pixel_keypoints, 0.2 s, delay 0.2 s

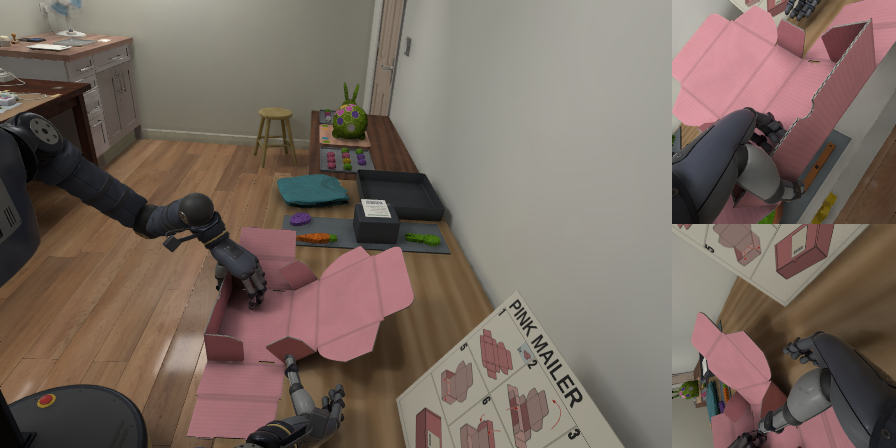R -35 254 678, -8 -48 88, 69 61 39, 94, tips 15 -8 124, 21 101 125, 4 102 125, -13 102 122, -28 100 105. L -224 169 943, -6 87 49, -92 -24 32, 64, tips 15 -7 124, 21 -86 125, 4 -86 124, -12 -78 122, -28 -79 110. Base. Camera 1428, 8 -86 -50

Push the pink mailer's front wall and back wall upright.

R481836504461705504504755500t500500500i500500500m500500500r500500500l500501500 L400551508387606507414623511t500500500i500505500m500504500r500500500l500500500
